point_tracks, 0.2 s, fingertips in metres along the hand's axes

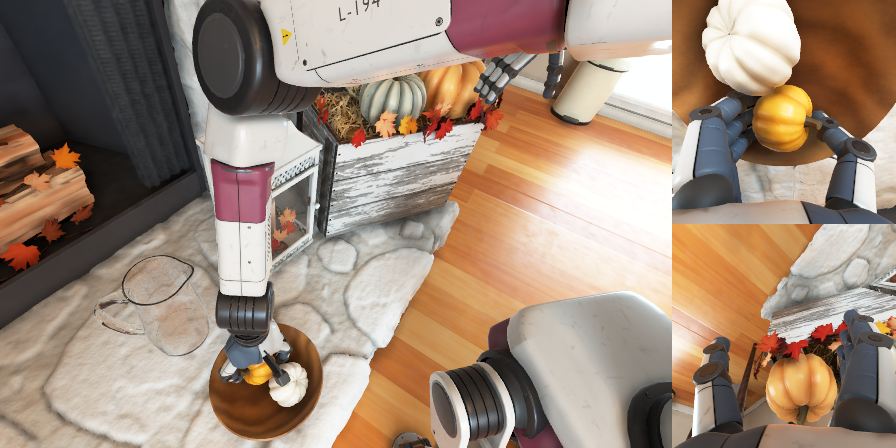R 365 -267 660, -11 67 74, -97 8 -22, 126, tips 0 -75 145, 23 74 147, 0 74 147, -23 74 147. L -155 271 645, -11 67 73, -78 40 -48, 57, tips 0 40 145, 23 -32 147, 0 -34 146, -23 -30 146. Camera 962, 11 -67 -74
0: (553.5, 22.6, 0.572)
1: (548.0, 89.8, 0.676)
2: (485.6, 89.2, 0.644)
3 thumb: (0.000, -0.075, 0.145)
4 index: (0.023, 0.074, 0.147)
5 middle: (0.000, 0.074, 0.147)
6 ring: (-0.023, 0.074, 0.147)
10: (251.3, 336.3, 0.557)
11: (237.7, 374.1, 0.626)
12: (272.9, 350.6, 0.663)
13 thumb: (0.000, 0.040, 0.145)
14 index: (0.023, -0.032, 0.147)
15 middle: (0.000, -0.034, 0.146)
16 ring: (-0.023, -0.030, 0.146)

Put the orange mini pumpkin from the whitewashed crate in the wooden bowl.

10: (251.2, 336.2, 0.557)
11: (234.9, 375.9, 0.624)
12: (275.3, 349.0, 0.666)
13 thumb: (0.000, 0.047, 0.145)
14 index: (0.023, -0.041, 0.147)
15 middle: (0.000, -0.041, 0.146)
16 ring: (-0.023, -0.040, 0.146)
